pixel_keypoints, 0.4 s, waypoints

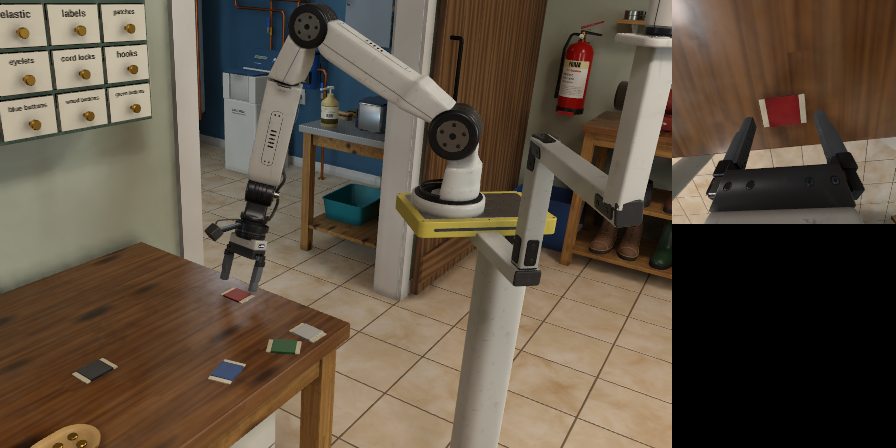R -200 115 1281, -25 96 10, -82 -26 51, 68. Camera 1401, 5 -93 -37

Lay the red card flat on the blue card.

R412514501417607501385589501
